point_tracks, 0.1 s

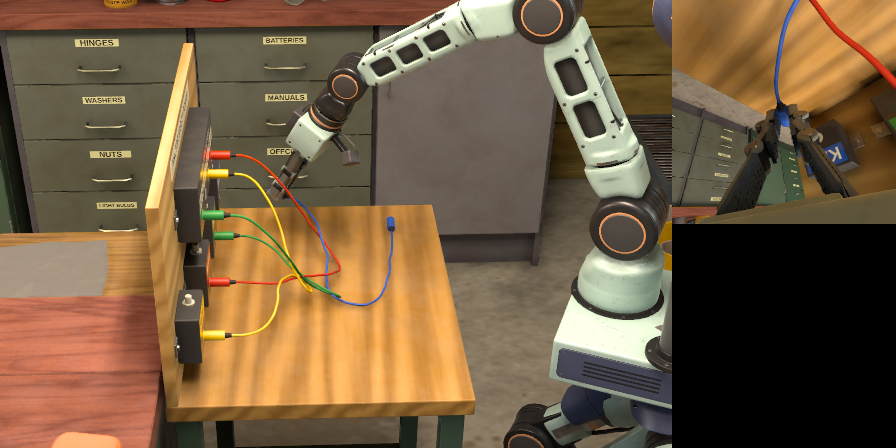R -100 -67 1943, -45 62 64, -45 46 -76, 13. Base. Camera 1043, 0 -86 -52
0: (308.6, 141.8, 1.866)
1: (284.6, 182.2, 1.955)
2: (275.7, 190.2, 1.930)
base: (0.000, 0.000, 0.000)

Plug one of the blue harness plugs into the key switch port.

0: (295.2, 136.8, 1.883)
1: (265.8, 182.2, 1.956)
2: (262.9, 187.4, 1.939)
